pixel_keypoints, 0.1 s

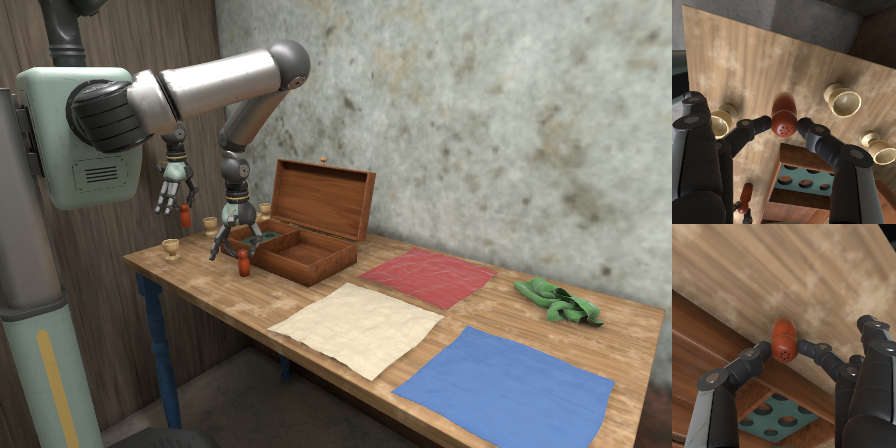R -262 77 1181, 1 95 32, -100 4 -7, 24, tips 0 -21 145, 23 80 144, 0 21 146, -23 80 144. L -504 -63 1393, 2 95 32, 51 -29 81, 25, tips 0 23 145, 23 -85 143, 0 -20 146, -23 -85 143. Base. Camera 520, -2 -95 -32

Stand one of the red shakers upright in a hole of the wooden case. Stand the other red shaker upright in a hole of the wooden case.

R403479500412539500402540500t500510497i500499500m500483494r500499500 L352407498359459494352462502t500489497i500495497m500515495r500495497
